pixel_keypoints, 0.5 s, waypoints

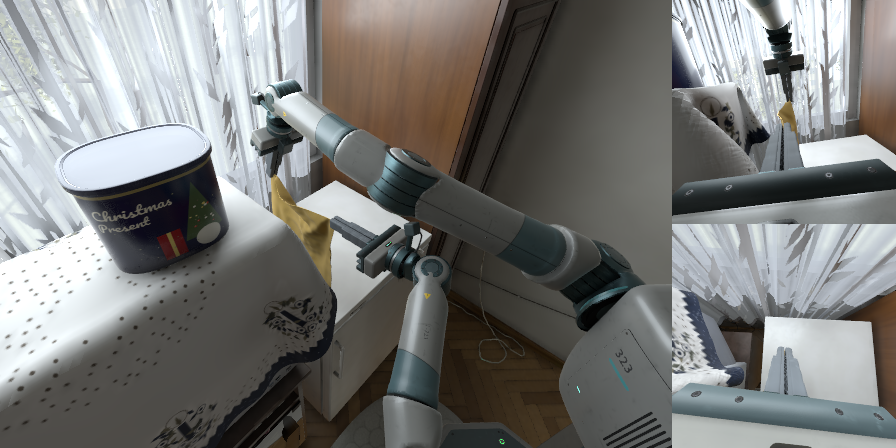R -183 -150 949, -27 49 83, 76 -42 50, 2. L 2 -1 792, -72 -42 56, 70 -47 55, 2. Camera 1731, 2 -74 -67

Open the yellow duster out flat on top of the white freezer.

R450371516442415517446413512 L543528510511487516503495514
